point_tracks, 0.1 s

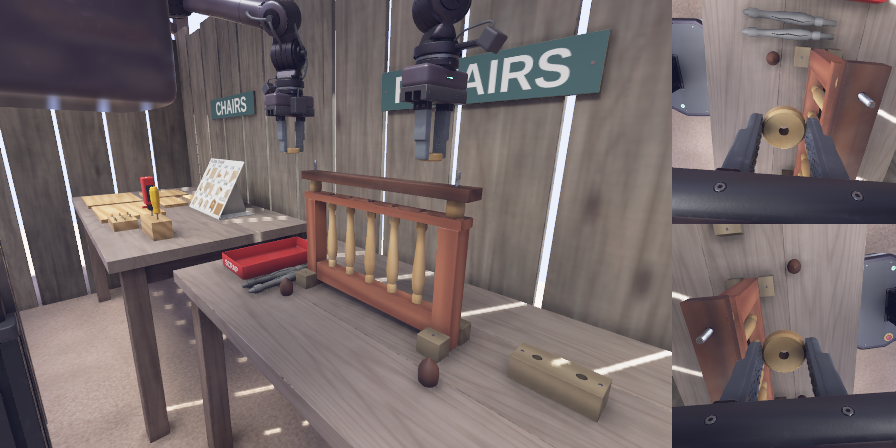R 152 -116 532, 0 97 25, -76 16 -63, 37. L -110 -190 825, 0 97 24, 76 -16 63, 37. Base. Camera 406, 0 -97 -25
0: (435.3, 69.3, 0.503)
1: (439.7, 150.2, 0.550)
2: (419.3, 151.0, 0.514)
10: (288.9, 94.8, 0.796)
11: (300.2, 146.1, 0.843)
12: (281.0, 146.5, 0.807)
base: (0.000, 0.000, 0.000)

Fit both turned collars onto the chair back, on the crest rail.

0: (452.9, 66.7, 0.527)
1: (449.9, 144.4, 0.563)
2: (443.4, 144.5, 0.550)
10: (302.0, 93.1, 0.828)
11: (310.5, 142.6, 0.872)
12: (295.7, 142.8, 0.843)
